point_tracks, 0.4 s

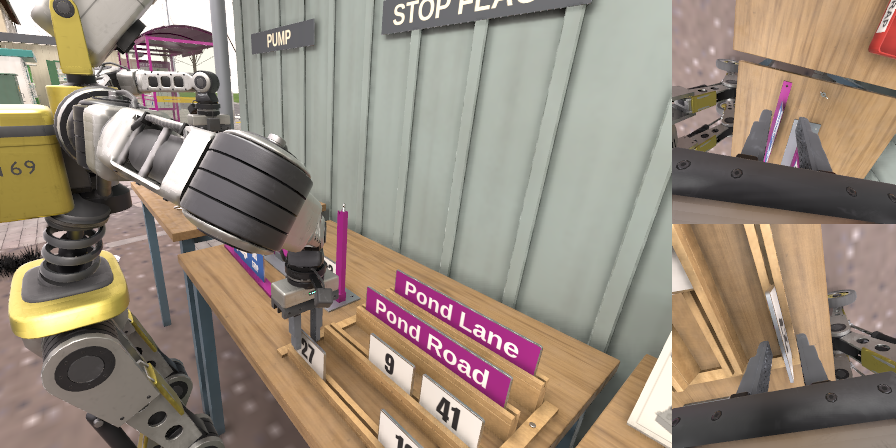R -55 208 648, -3 94 35, -80 19 -57, 30. L -377 -210 1082, -2 94 35, 80 -19 57, 30. Base. Camera 493, 3 -94 -35
0: (304.7, 278.4, 0.606)
1: (316.2, 331.1, 0.662)
2: (293.1, 341.2, 0.634)
10: (207.9, 113.8, 1.040)
11: (219.8, 154.0, 1.096)
12: (203.7, 155.3, 1.068)
base: (0.000, 0.000, 0.000)

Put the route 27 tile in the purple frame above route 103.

0: (304.7, 277.8, 0.606)
1: (309.5, 333.6, 0.653)
2: (300.3, 337.6, 0.642)
